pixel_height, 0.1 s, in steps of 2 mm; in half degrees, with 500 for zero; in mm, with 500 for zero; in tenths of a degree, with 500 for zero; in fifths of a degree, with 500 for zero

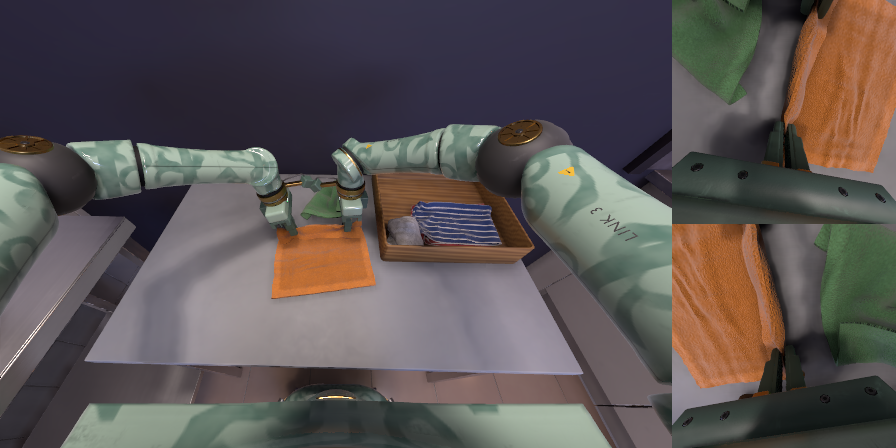R 32 506 389, -2 100 -9, -10 9 99, 6. L -120 505 374, 21 98 -7, 10 -9 -99, 5. Base. Head 0 52. Camera 1338, 0 79 61, 100 0 0

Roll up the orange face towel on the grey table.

R347224422512500502501 L291228422513501501499 B500500500 E501500
